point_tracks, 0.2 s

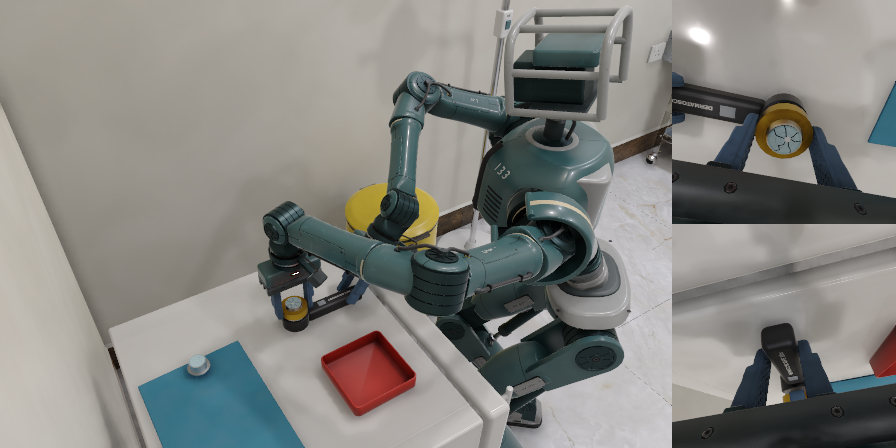R 25 141 1216, -48 82 30, 49 53 -69, 30. L -83 162 1157, 3 79 62, -88 32 -36, 53. Base. Camera 892, -3 -78 -62
0: (376.1, 244.2, 1.180)
1: (341.1, 284.1, 1.233)
2: (353.1, 298.9, 1.199)
10: (287.8, 259.5, 1.083)
11: (275.8, 312.1, 1.144)
12: (309.3, 298.4, 1.171)
base: (0.000, 0.000, 0.000)

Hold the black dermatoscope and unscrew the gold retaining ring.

0: (376.2, 244.0, 1.180)
1: (342.9, 285.9, 1.229)
2: (351.5, 296.6, 1.204)
10: (287.5, 259.4, 1.083)
11: (278.3, 310.9, 1.146)
12: (306.9, 299.1, 1.168)
